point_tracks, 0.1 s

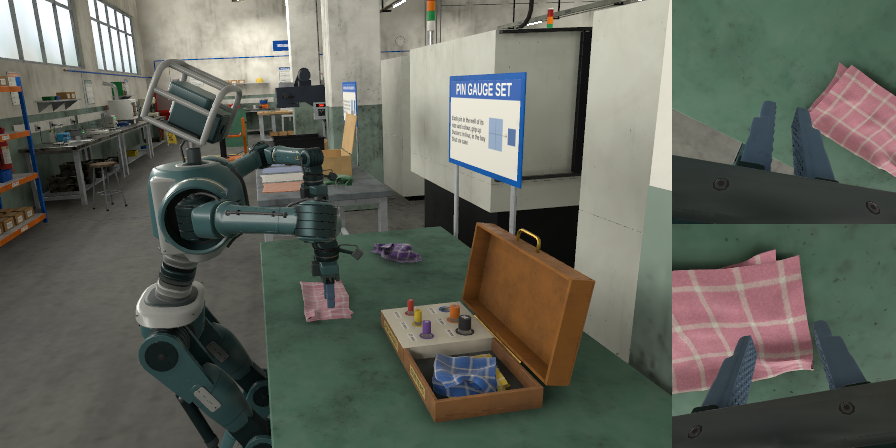R -18 209 1466, 4 96 29, 15 28 -95, 50. L -67 -15 1762, 5 96 27, 48 21 -85, 16. Base. Camera 634, -5 -96 -26
0: (326.4, 257.5, 1.431)
1: (326.7, 292.7, 1.499)
2: (330.3, 303.2, 1.433)
10: (312.9, 183.2, 1.730)
11: (317.5, 219.5, 1.747)
12: (312.7, 217.4, 1.777)
base: (0.000, 0.000, 0.000)

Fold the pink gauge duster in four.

0: (326.5, 263.1, 1.435)
1: (326.9, 297.9, 1.503)
2: (330.6, 308.6, 1.437)
10: (312.8, 183.2, 1.730)
11: (317.5, 219.5, 1.747)
12: (312.7, 217.4, 1.777)
